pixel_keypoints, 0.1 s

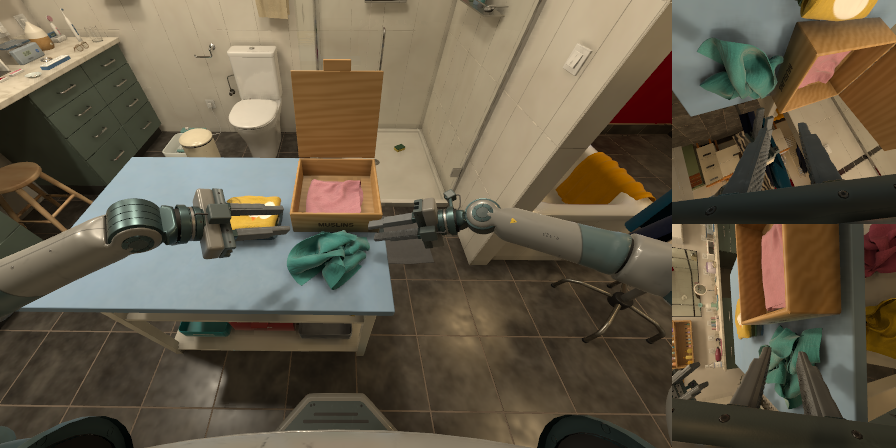R 110 20 710, -87 14 48, 42 72 55, 36. L -127 -9 584, 76 -5 65, -35 -87 34, 40. Base. Head 0 50. Camera 639, 0 -64 -77

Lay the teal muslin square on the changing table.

R575504535529498520534521518 L389496500 B500500500
